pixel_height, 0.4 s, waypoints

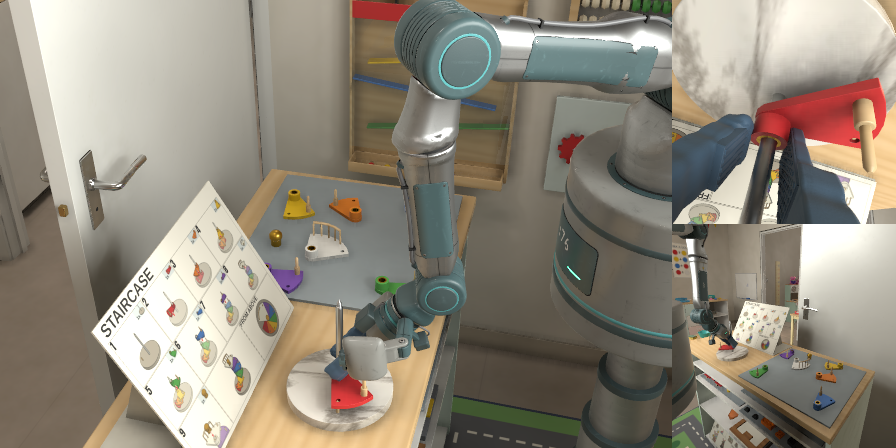R -6 979 1030, -63 77 7, -13 -2 -99, 25. Base. Camera 1044, 0 56 83, 100 1 0

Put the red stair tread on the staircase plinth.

R336375049501499500475 B500499500
